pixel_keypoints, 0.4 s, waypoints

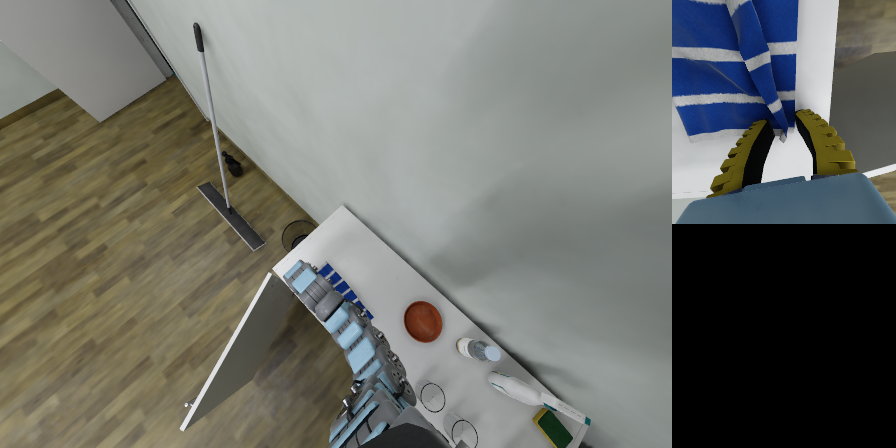R -123 249 989, 0 37 93, -58 76 -30, 31. Base. Head -25 69. Camera 1844, 0 -36 -93

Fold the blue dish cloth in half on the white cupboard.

R466581500471584496468590505 B500500500
